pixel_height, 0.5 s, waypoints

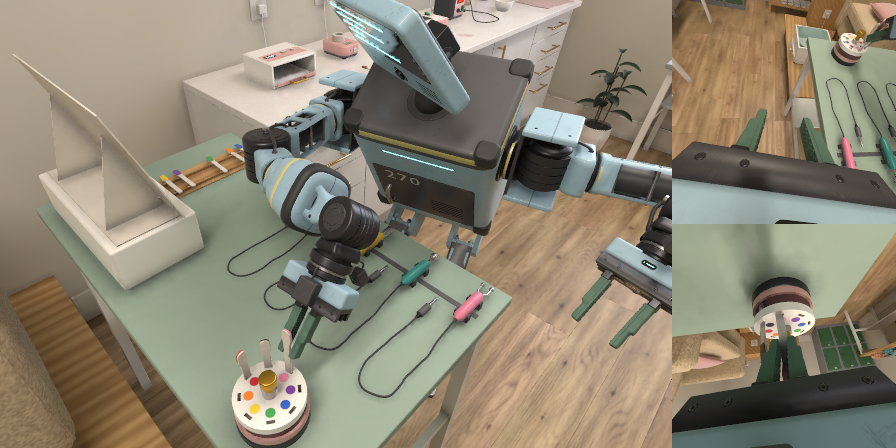R -67 567 396, -42 74 -53, 80 3 -60, 11. L 381 513 394, -62 65 -43, -56 0 83, 47. Base. Camera 685, 0 63 77, 100 0 0

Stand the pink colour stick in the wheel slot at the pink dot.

R291352101500500500489 L597325172 B500500500
